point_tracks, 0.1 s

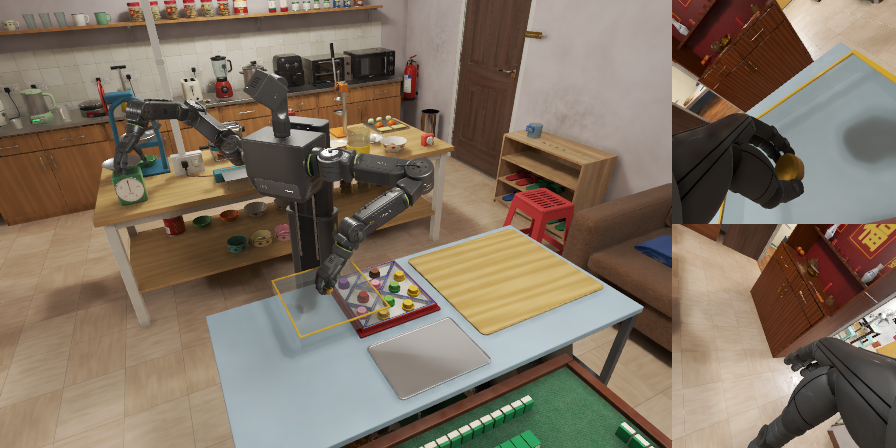R -723 -206 1471, 4 86 51, -44 47 -76, 81, tips 13 -10 103, 18 89 104, 3 90 105, -11 90 102, -24 88 86. L -26 198 1275, 4 87 50, 78 -34 52, 24, tips 12 -21 104, 21 -58 105, 4 -58 105, -8 -34 49, -17 -32 45. Base. Camera 934, -4 -86 -50
0: (123.5, 133.2, 1.410)
1: (144.9, 160.7, 1.509)
2: (122.0, 170.9, 1.433)
3: (0.013, -0.010, 0.103)
4: (0.018, 0.089, 0.104)
5: (0.003, 0.090, 0.105)
6: (-0.011, 0.090, 0.102)
7: (-0.024, 0.088, 0.086)
10: (324.7, 254.8, 1.215)
11: (332.2, 283.7, 1.287)
12: (321.1, 289.6, 1.264)
13: (0.012, -0.021, 0.104)
14: (0.021, -0.058, 0.105)
15: (0.004, -0.058, 0.105)
16: (-0.008, -0.034, 0.049)
17: (-0.017, -0.032, 0.045)
base: (0.000, 0.000, 0.000)

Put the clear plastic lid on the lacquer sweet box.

0: (123.5, 133.2, 1.410)
1: (144.9, 160.7, 1.509)
2: (121.9, 170.9, 1.433)
10: (345.3, 248.2, 1.240)
11: (350.0, 277.7, 1.308)
12: (342.9, 281.5, 1.293)
13: (0.016, -0.051, 0.092)
14: (0.018, -0.041, 0.100)
15: (0.004, -0.043, 0.099)
17: (-0.017, -0.032, 0.046)
